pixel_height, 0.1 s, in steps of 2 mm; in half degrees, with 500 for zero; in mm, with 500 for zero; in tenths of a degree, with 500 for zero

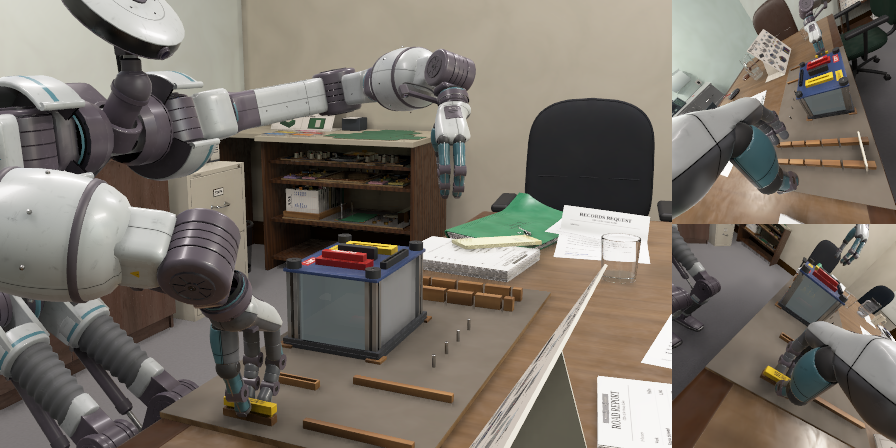R -120 434 929, 1 100 0, 44 0 90, 10, tips 21 43 153, 33 74 155, 9 74 154. L 222 253 1518, 0 100 0, -3 0 100, 62, tips 22 -17 153, 34 -99 155, 9 -99 155. Base. Camera 1223, 0 21 98, 100 1 0

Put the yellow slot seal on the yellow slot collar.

R248376409500500500490t501508498i499497499m500496499 L446184485500500500499t500500500i500500500m500500500 B500500500
